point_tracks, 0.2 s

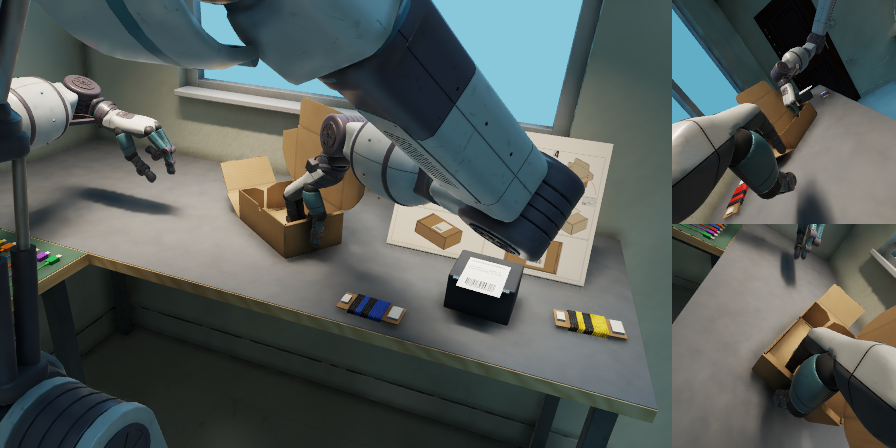R -59 28 1152, 8 95 31, -72 -16 67, 7, tips 23 40 152, 24 80 155, 8 54 96. L -417 -126 1260, 39 86 33, -90 27 35, 21, tips 21 -29 153, 23 -87 154, 9 -54 93. Base. Camera 575, 5 -89 -44
0: (302.3, 182.2, 1.115)
1: (311.9, 237.1, 1.143)
2: (303.5, 234.9, 1.161)
3: (0.023, 0.040, 0.152)
4: (0.024, 0.080, 0.155)
5: (0.008, 0.054, 0.096)
10: (132.9, 123.0, 1.221)
11: (152.1, 172.4, 1.267)
12: (165.7, 167.1, 1.253)
13: (0.021, -0.029, 0.153)
14: (0.023, -0.087, 0.154)
15: (0.009, -0.054, 0.093)
base: (0.000, 0.000, 0.000)

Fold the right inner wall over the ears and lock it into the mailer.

0: (299.2, 180.5, 1.123)
1: (311.1, 235.5, 1.142)
2: (304.0, 234.1, 1.163)
3: (0.022, 0.041, 0.152)
4: (0.023, 0.080, 0.155)
5: (0.008, 0.053, 0.095)
10: (132.9, 123.3, 1.221)
11: (152.1, 172.7, 1.267)
12: (165.7, 167.4, 1.253)
14: (0.022, -0.087, 0.155)
15: (0.009, -0.055, 0.093)
